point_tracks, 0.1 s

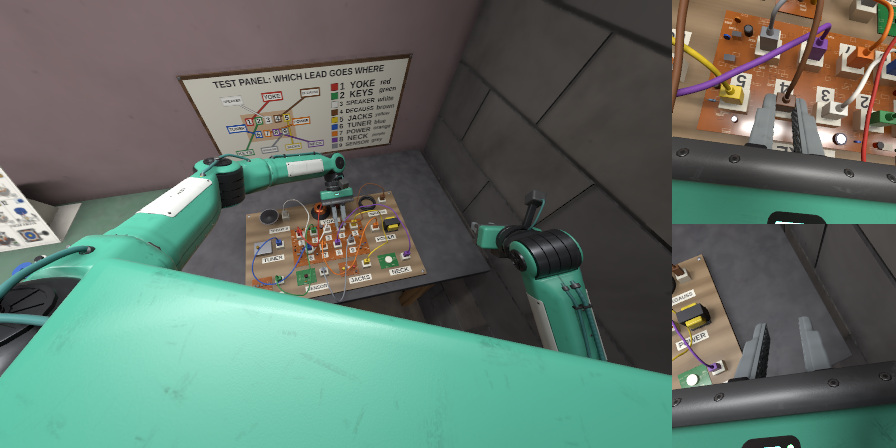R 386 8 586, 14 -21 97, 99 3 -14, 30. L 15 -5 818, 14 96 24, -98 17 -11, 17. Base. Camera 740, 0 -53 -85
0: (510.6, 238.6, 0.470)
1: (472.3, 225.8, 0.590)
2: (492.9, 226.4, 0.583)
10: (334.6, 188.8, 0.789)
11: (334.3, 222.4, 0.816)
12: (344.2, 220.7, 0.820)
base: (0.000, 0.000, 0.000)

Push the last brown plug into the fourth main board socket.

0: (510.6, 238.6, 0.470)
1: (472.2, 225.7, 0.590)
2: (492.8, 226.4, 0.583)
10: (334.6, 188.9, 0.790)
11: (332.5, 222.8, 0.816)
12: (345.9, 220.5, 0.821)
